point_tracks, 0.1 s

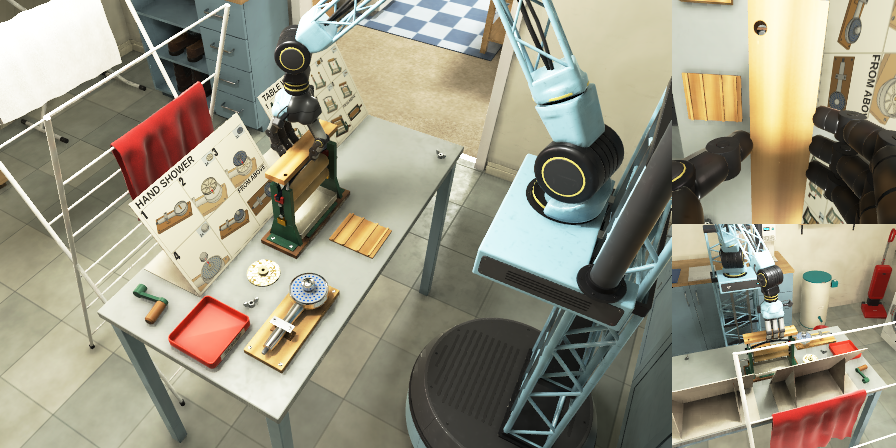R -94 -197 1418, -1 68 73, -86 -37 34, 52, tips 0 -41 175, 30 34 178, 0 34 178, -30 34 178. Camera 1160, 0 -69 -73
0: (296.8, 107.7, 1.330)
1: (310.6, 151.2, 1.405)
2: (287.1, 142.1, 1.430)
3: (0.000, -0.041, 0.175)
4: (0.030, 0.034, 0.178)
5: (0.000, 0.034, 0.178)
6: (-0.030, 0.034, 0.178)

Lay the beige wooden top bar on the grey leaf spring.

0: (297.0, 108.2, 1.331)
1: (308.4, 150.6, 1.409)
2: (289.6, 143.4, 1.428)
3: (0.000, -0.016, 0.169)
4: (0.030, 0.023, 0.175)
5: (0.000, 0.022, 0.175)
6: (-0.030, 0.021, 0.175)
